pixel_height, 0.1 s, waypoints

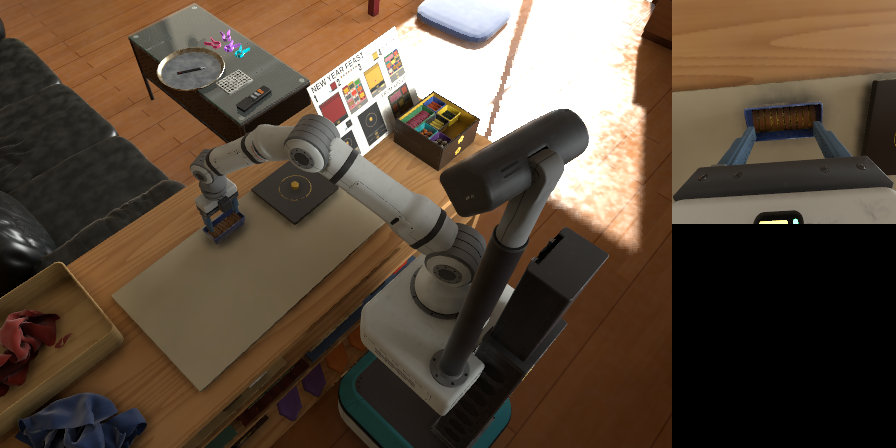R -328 1238 920, 0 100 1, 68 0 73, 82. Base. Camera 1308, 0 81 59, 100 0 0

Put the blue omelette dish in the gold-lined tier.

R222217069 B501500500
